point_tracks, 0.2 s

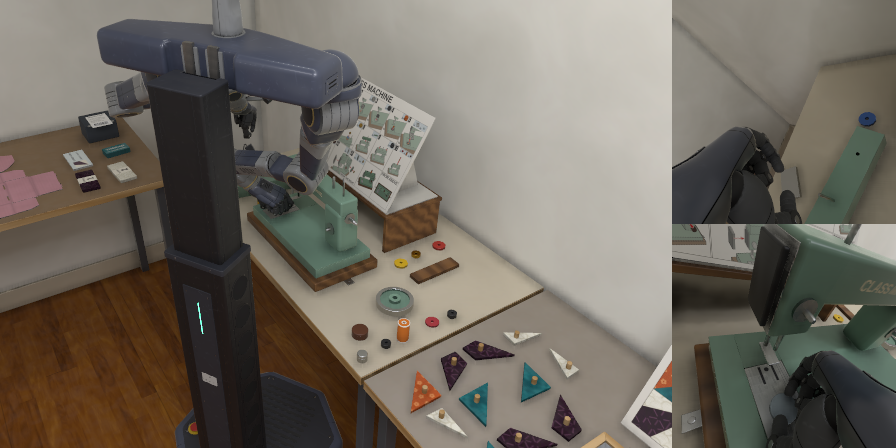R -183 -42 1921, 5 65 76, 98 12 -17, 13, tips 17 28 107, 17 67 108, 6 44 74, -10 40 66, -22 39 59. L -278 -287 2019, -1 83 56, -13 55 -83, 12, tips 17 -28 106, 18 -66 108, 6 -44 74, -10 -40 66, -22 -39 59. Base. Camera 1879, 1 -83 -56
0: (270.8, 182.3, 1.830)
1: (270.7, 208.9, 1.924)
2: (280.9, 210.2, 1.919)
3: (0.017, 0.028, 0.107)
4: (0.017, 0.067, 0.108)
5: (0.006, 0.044, 0.074)
6: (-0.010, 0.040, 0.066)
7: (-0.022, 0.039, 0.059)
10: (246.6, 99.6, 1.952)
11: (248.0, 136.5, 2.006)
12: (250.3, 132.3, 2.032)
13: (0.017, -0.028, 0.106)
14: (0.018, -0.066, 0.108)
15: (0.006, -0.044, 0.074)
16: (-0.010, -0.040, 0.066)
17: (-0.022, -0.039, 0.059)
base: (0.000, 0.000, 0.000)

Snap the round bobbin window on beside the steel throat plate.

0: (270.9, 180.9, 1.827)
1: (270.2, 207.5, 1.921)
2: (281.7, 208.9, 1.915)
3: (0.017, 0.025, 0.107)
4: (0.017, 0.069, 0.109)
5: (0.006, 0.044, 0.075)
7: (-0.021, 0.038, 0.060)
10: (246.5, 99.4, 1.952)
11: (247.9, 136.4, 2.005)
12: (250.3, 132.1, 2.032)
13: (0.018, -0.028, 0.107)
15: (0.006, -0.044, 0.075)
17: (-0.021, -0.040, 0.059)
